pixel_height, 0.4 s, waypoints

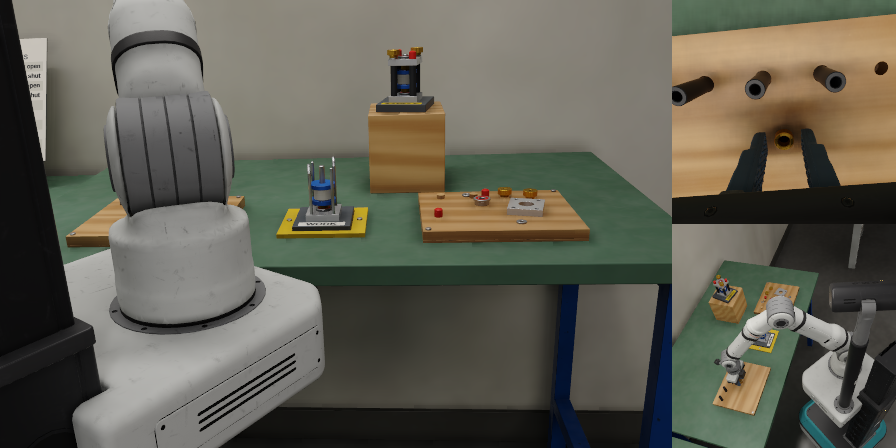R -321 343 1158, 0 100 0, 100 0 -8, 30. Base. Camera 383, -1 33 95, 100 4 0

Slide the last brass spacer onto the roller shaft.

R169204034499499500470 B500500500
